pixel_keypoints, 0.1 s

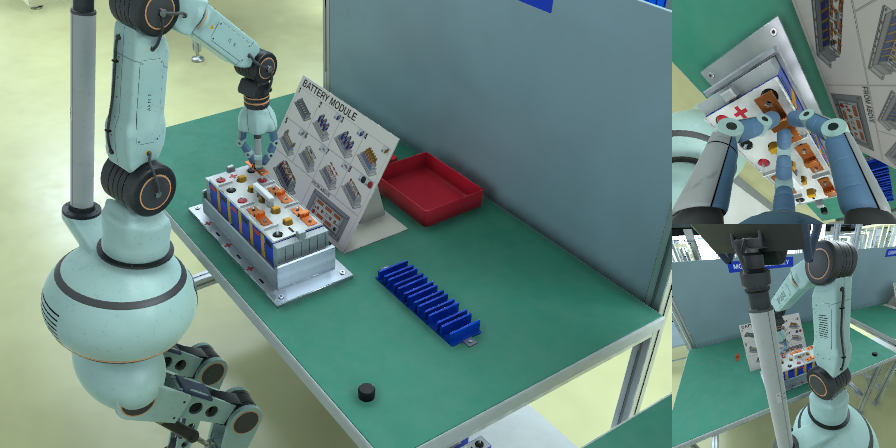R -186 -152 1999, -2 83 56, 90 26 -35, 12, tips 0 -14 146, 12 6 146, -12 7 146. Base. Camera 1153, 0 -83 -56

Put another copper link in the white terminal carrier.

R421345504419409502426413505t500504499i498499499m503497498
